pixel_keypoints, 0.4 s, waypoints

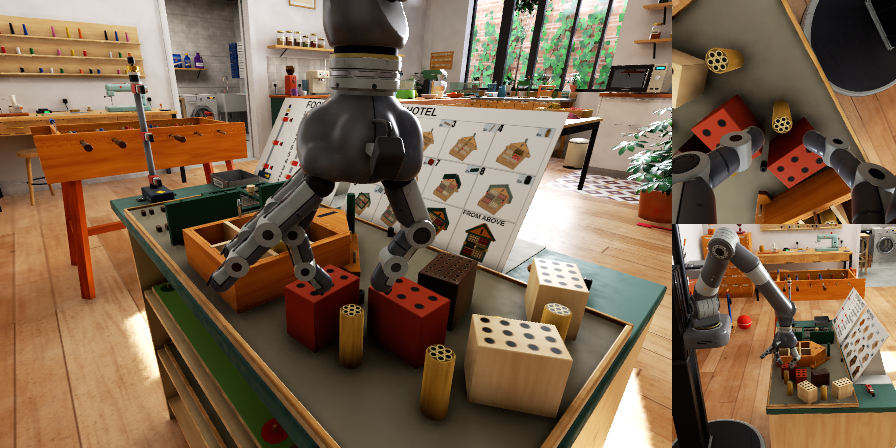R 16 51 370, -4 93 36, -100 -1 -9, 39, tips 0 -32 176, 30 125 157, 0 30 178, -30 125 157. Camera 309, 0 -93 -36

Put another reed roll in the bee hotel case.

R523430520537596517492596519t500506499i500498501m500491498r500499501
